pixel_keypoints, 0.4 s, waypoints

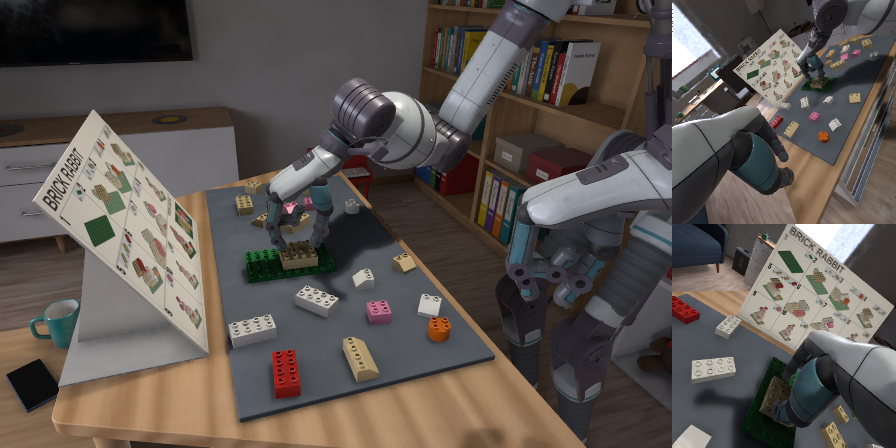R -68 28 812, -3 88 47, -97 9 -22, 23, tips 21 28 153, 22 88 155, 9 54 93. L 233 71 496, 0 88 47, 97 11 -20, 3, tips 21 -41 153, 24 -75 155, 8 -54 93. Camera 471, 1 -88 -47

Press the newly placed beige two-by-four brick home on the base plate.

R460429500471521499452523501t500506500i501492500m500500500 L738445500724597499696593501t500500500i500499500m500500500
